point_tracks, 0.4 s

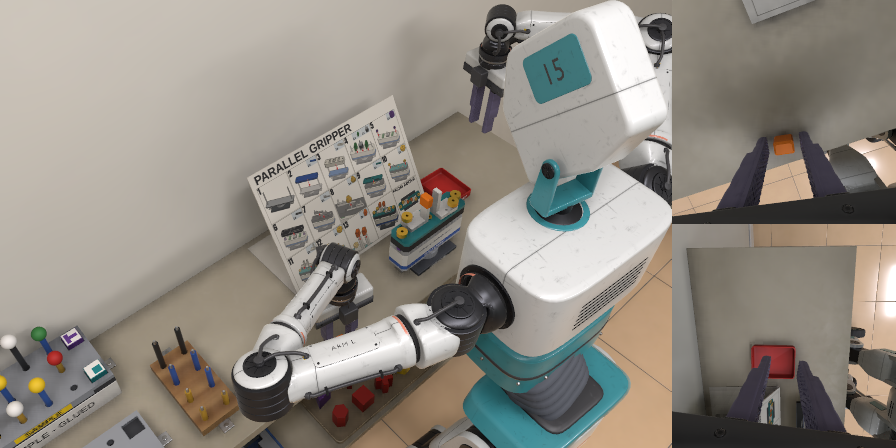R 342 -241 1582, 0 68 73, 54 62 -57, 35. L 7 242 1401, 0 67 75, 86 -38 34, 41. Base. Camera 2070, 0 -67 -74
0: (488.5, 78.3, 1.494)
1: (472.1, 114.6, 1.598)
2: (487.6, 127.2, 1.566)
10: (338.4, 305.8, 1.311)
11: (350.8, 332.4, 1.411)
12: (325.7, 345.3, 1.390)
base: (0.000, 0.000, 0.000)

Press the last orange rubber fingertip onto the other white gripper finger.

10: (338.3, 305.5, 1.311)
11: (342.7, 336.4, 1.403)
12: (334.0, 340.8, 1.396)
